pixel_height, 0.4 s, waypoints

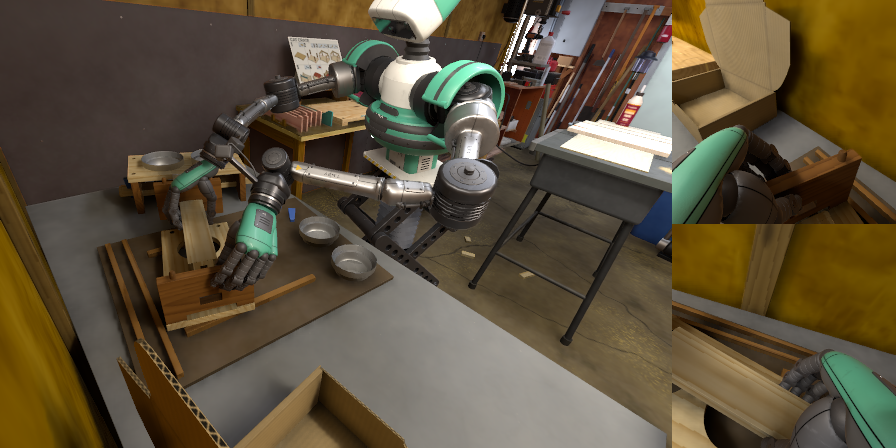R -271 424 622, 12 96 -26, -87 -3 -49, 46, tips 15 17 124, 21 78 125, 4 77 125, -12 76 122, -27 75 109. L -153 391 417, -52 81 -28, -36 10 93, 10, tips 17 -33 124, 21 -59 126, 5 -58 125, -13 -56 121, -27 -54 109. Base. Camera 502, 6 53 84, 99 -11 0

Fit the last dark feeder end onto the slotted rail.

R194220079500500500486t500536489i500478495m500488497r500494499l500498500 L218276109500501500505t500503501i500497500m500497500r500497500l500497500 B500500500
